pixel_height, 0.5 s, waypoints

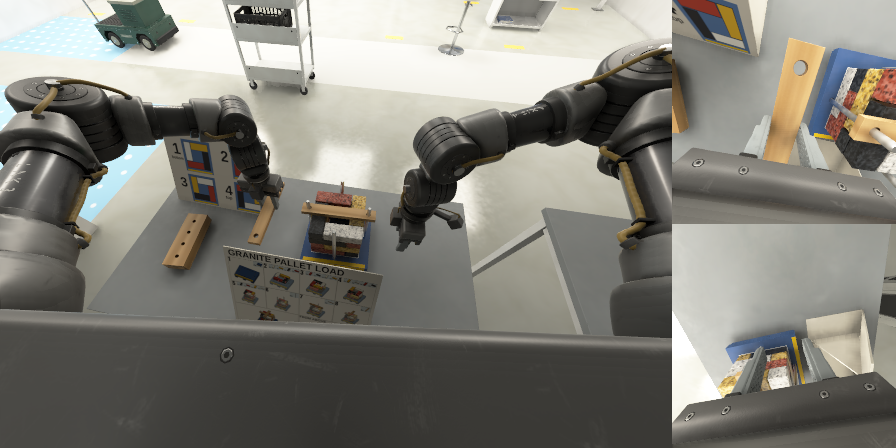R 173 531 279, 0 100 1, -15 1 -99, 50. L -211 575 423, -1 100 0, 98 1 -19, 35. Base. Camera 798, 0 86 52, 100 0 0

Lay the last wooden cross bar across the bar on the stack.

R415247256499499499500 L299190286500506499465 B500500500
